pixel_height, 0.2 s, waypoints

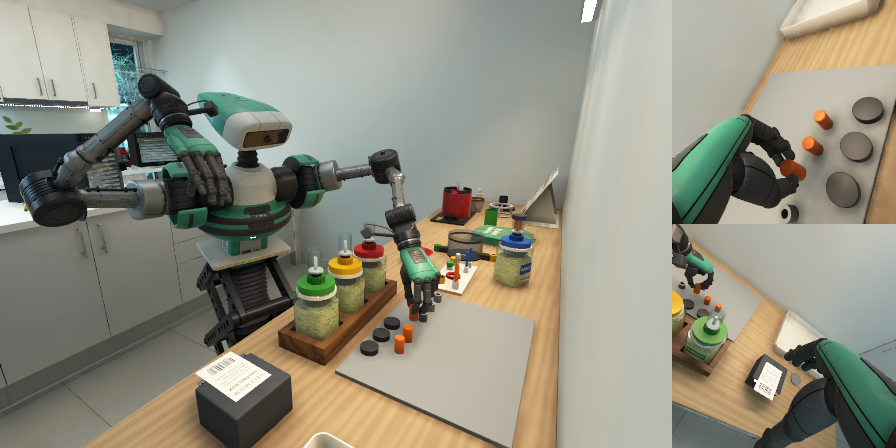R -258 125 672, -1 100 -1, 80 0 -60, 96, tips 15 -12 123, 21 106 124, 4 106 125, -13 107 122, -28 104 102. L 183 413 737, 1 100 0, -31 1 95, 15, tips 15 -32 124, 24 -63 125, 7 -62 125, -9 -40 61, -21 -40 55. Base. Camera 491, 0 27 96, 100 1 0

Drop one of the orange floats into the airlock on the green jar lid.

R206193366 L403288123500507500485t500492498i499504499m499505499r499500498l500500498 B500500500
